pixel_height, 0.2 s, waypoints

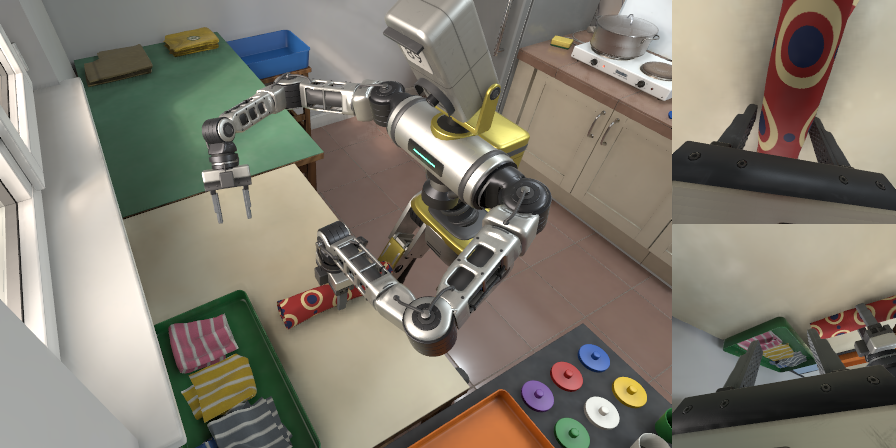R -251 754 760, 13 84 -53, 97 1 25, 60. L -1 897 628, 0 100 0, 45 0 -89, 67. Base. Camera 919, 0 72 70, 100 0 0

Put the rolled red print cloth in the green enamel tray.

L333292021500500500497
